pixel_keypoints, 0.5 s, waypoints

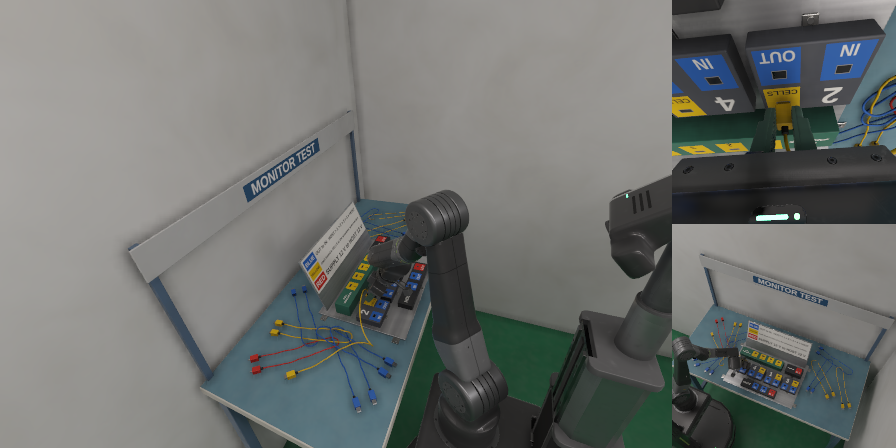R 126 268 1174, -33 65 68, -45 53 -72, 17. Base. Camera 920, -13 -84 -52

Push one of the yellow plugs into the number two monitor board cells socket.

R547584506534608500532613511 B500500500
